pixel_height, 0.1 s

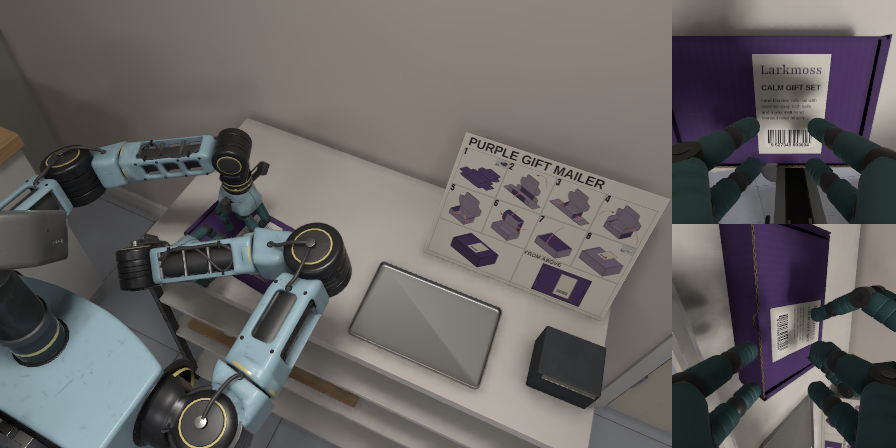R -213 887 592, 40 69 60, 38 -72 58, 39, tips 19 -28 131, 19 28 131, -19 28 131, -19 -28 131. L -166 902 676, 0 100 -1, 84 -1 -55, 36, tips 18 26 131, 19 -26 131, -19 -26 131, -19 26 131. Base. Camera 1029, 3 80 61, 100 -3 0

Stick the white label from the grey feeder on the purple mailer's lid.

R216253142500500500499t500500500i500500500m500500500r500500500 L246199173500500500499t500500500i500499500m500500500r500500500 B500500500
